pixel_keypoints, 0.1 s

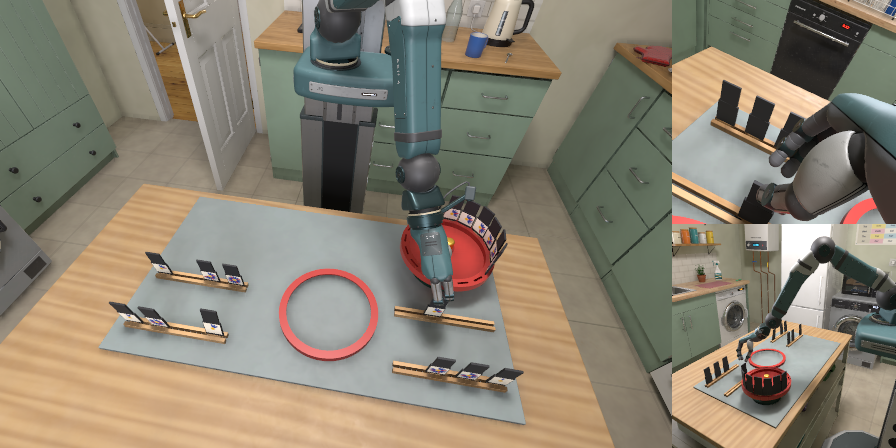R 215 127 646, 34 69 64, -16 71 -69, 19, tips 15 30 125, 21 64 125, 4 64 126. Base. Camera 1479, 5 -69 -72

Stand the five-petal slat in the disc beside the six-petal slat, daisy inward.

R597538504606587500606607506t500500500i500501500m500500500 B500500500
